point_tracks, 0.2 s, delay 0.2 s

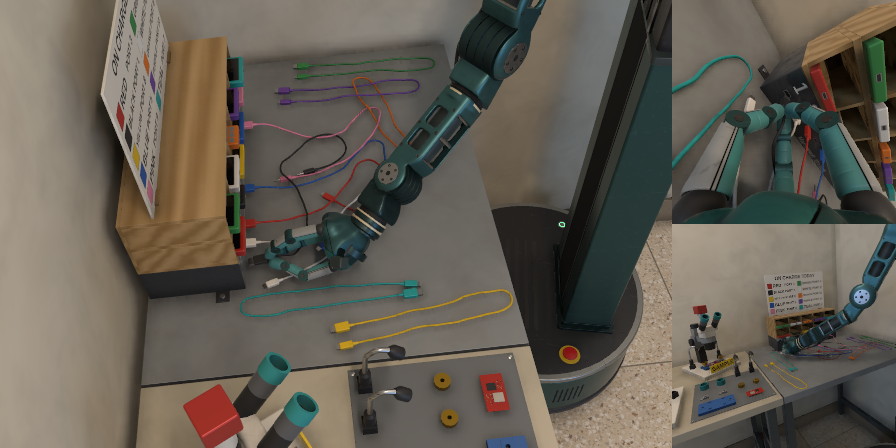R -102 55 1259, -95 25 19, -22 -96 16, 2, tips 0 -9 152, 8 5 154, -8 5 154. Base. Camera 1058, -6 -62 -78
0: (342.5, 238.1, 1.236)
1: (276.5, 261.6, 1.257)
2: (273.8, 249.2, 1.261)
3: (0.000, -0.009, 0.152)
4: (0.008, 0.005, 0.154)
5: (-0.008, 0.005, 0.154)
base: (0.000, 0.000, 0.000)

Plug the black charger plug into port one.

0: (342.6, 238.0, 1.236)
1: (276.4, 261.0, 1.257)
2: (274.0, 249.6, 1.260)
3: (0.000, -0.007, 0.151)
4: (0.004, 0.002, 0.151)
5: (-0.002, 0.001, 0.151)
